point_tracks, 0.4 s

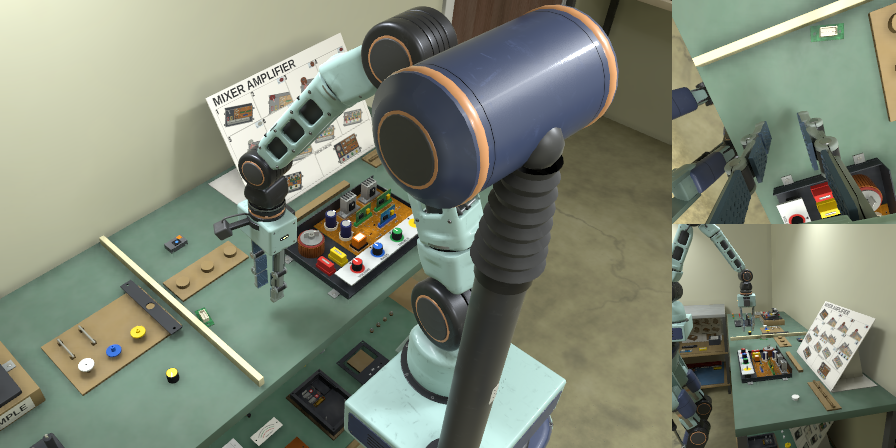R -126 112 1265, -5 75 66, -67 -52 54, 36. Base. Camera 1904, 1 -73 -68
0: (266.6, 235.7, 1.186)
1: (277.1, 291.1, 1.250)
2: (258.9, 274.3, 1.281)
base: (0.000, 0.000, 0.000)

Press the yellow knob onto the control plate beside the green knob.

0: (216.1, 261.6, 1.139)
1: (230.3, 317.4, 1.204)
2: (213.2, 299.0, 1.235)
